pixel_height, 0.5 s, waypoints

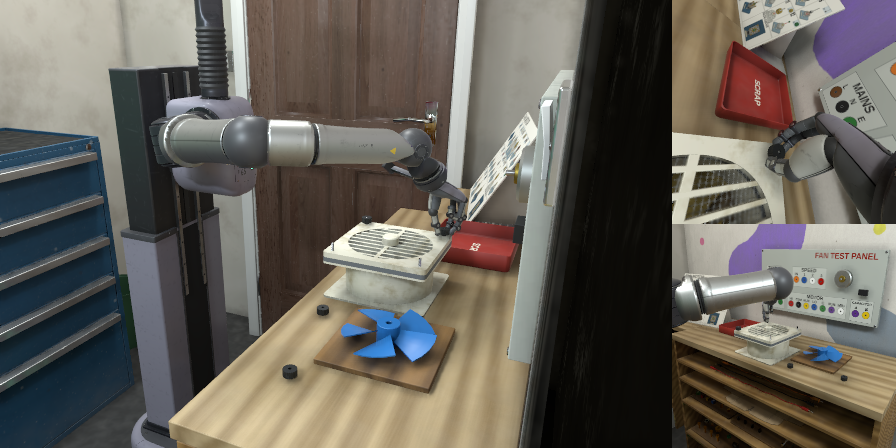R 221 355 995, -1 100 0, 90 1 43, 15, tips 13 25 104, 20 53 105, 5 53 105, -8 35 48. Base. Camera 463, 0 33 94, 100 0 0

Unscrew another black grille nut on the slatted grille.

R444228108500394500485t499513496i499493498m500494498r500502499
